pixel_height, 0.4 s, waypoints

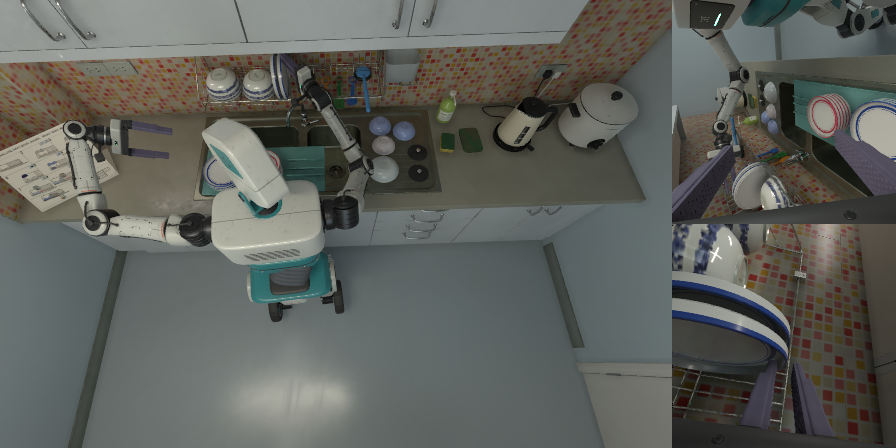R -225 931 1117, -60 -7 80, -1 -100 -9, 19. L -630 952 721, 84 50 18, -49 86 -11, 128. Base. Camera 1350, -2 92 39, 100 2 0

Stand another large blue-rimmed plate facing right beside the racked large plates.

R288063434514499500500 L166143398 B500500500
